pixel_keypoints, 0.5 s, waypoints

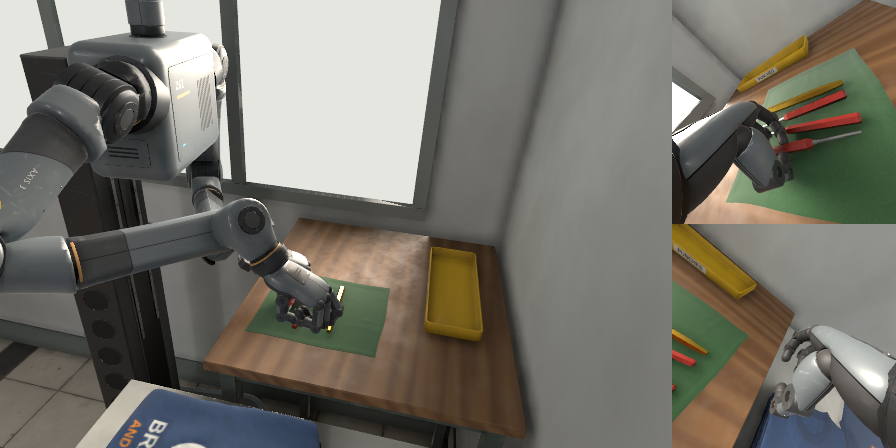R -50 178 782, -5 88 46, 97 15 -18, 20, tips 17 21 108, 26 71 109, 6 44 75, -13 40 67. L -92 170 1049, 6 89 46, -97 16 -18, 2, tips 17 -32 107, 25 -56 108, 6 -45 63, -14 -43 57. Base. Camera 651, 5 -88 -47

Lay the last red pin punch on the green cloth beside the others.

R472564501459646501484653500t500500500i500500500m500500499r500500500 L456519487455589487468585488t500508500i501490500m500501505r500502504 B500500500
